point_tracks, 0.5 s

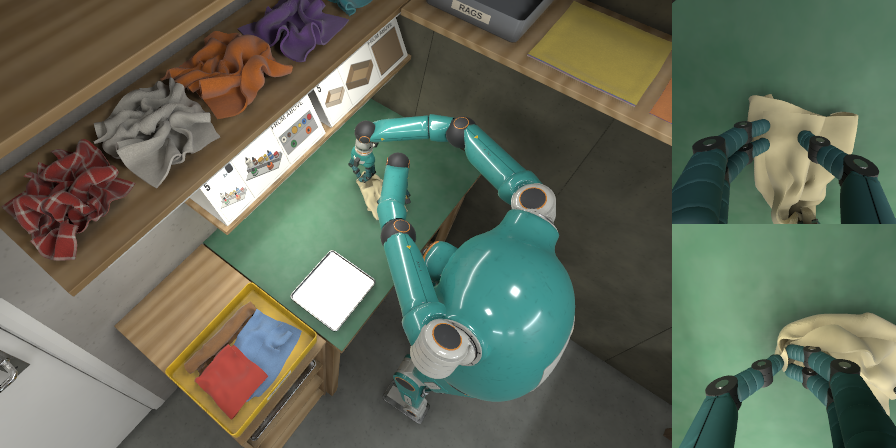R 90 -176 1713, -2 51 86, 81 52 -29, 0, tips 0 -9 144, 12 10 146, -12 8 145. L 198 -73 1656, 3 47 88, -90 39 -18, 30, tips 0 24 146, 12 -23 147, -12 -23 147. Base. Camera 1422, 1 -51 -86
0: (362.2, 153.7, 1.610)
1: (357.6, 173.3, 1.716)
2: (362.1, 176.0, 1.710)
3: (0.000, -0.009, 0.144)
4: (0.012, 0.010, 0.146)
5: (-0.012, 0.008, 0.145)
10: (394.1, 183.5, 1.550)
11: (385.2, 204.9, 1.651)
12: (397.7, 199.5, 1.660)
13: (0.000, 0.024, 0.146)
14: (0.012, -0.023, 0.147)
15: (-0.012, -0.023, 0.147)
base: (0.000, 0.000, 0.000)

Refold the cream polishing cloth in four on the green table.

0: (362.2, 153.7, 1.610)
1: (357.6, 173.3, 1.716)
2: (362.2, 176.0, 1.710)
3: (0.000, 0.005, 0.137)
4: (0.012, -0.001, 0.141)
5: (-0.012, -0.001, 0.141)
10: (393.4, 185.5, 1.558)
11: (384.9, 206.7, 1.660)
12: (397.5, 201.0, 1.668)
